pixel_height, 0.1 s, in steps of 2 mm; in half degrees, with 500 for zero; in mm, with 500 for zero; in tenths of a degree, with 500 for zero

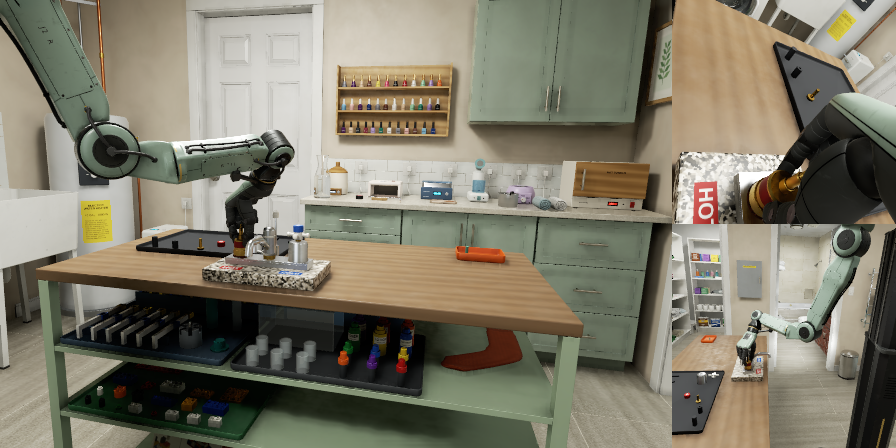R -236 232 1079, -1 100 0, -67 0 74, 13, tips 18 33 148, 21 79 149, 8 53 82, -13 49 72. Base. Camera 1143, 0 17 99, 100 -2 0

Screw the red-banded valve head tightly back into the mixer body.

R240239456501530499487t505528491i505473490m500500497r500501498 B500500500
